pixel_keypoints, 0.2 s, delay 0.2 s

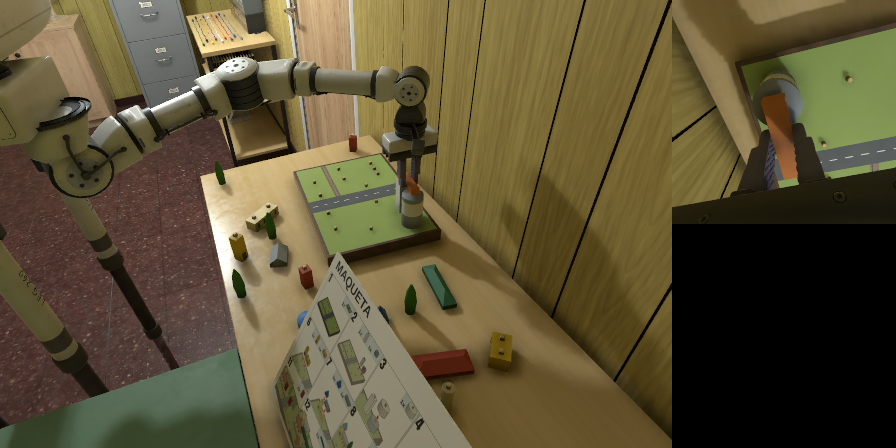R 168 -102 991, 7 78 63, -96 23 -17, 19. Base. Camera 686, -8 -78 -62

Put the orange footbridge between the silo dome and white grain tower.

R572365501581430502560437499 B500500500
